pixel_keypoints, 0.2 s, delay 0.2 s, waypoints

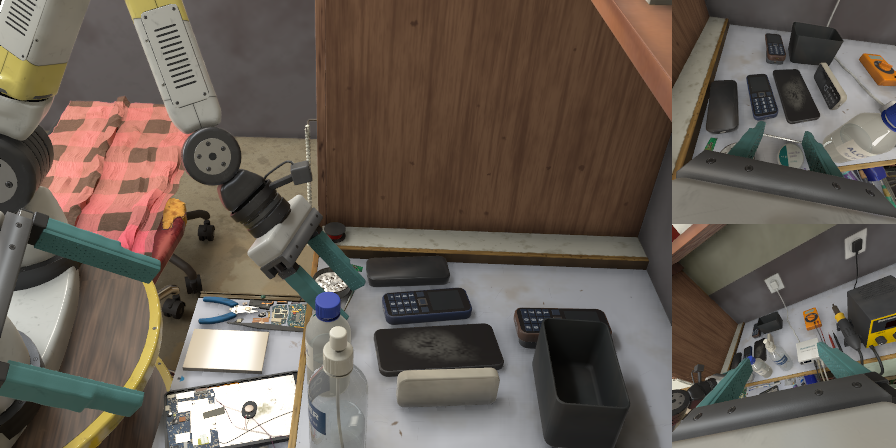R -161 84 565, 82 34 47, 5 77 -64, 110. L 13 100 968, 66 71 24, -34 56 -76, 64. Camera 834, 0 -80 -60

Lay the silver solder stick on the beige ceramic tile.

R143589501307557501285769501 L424483526455614517490568504
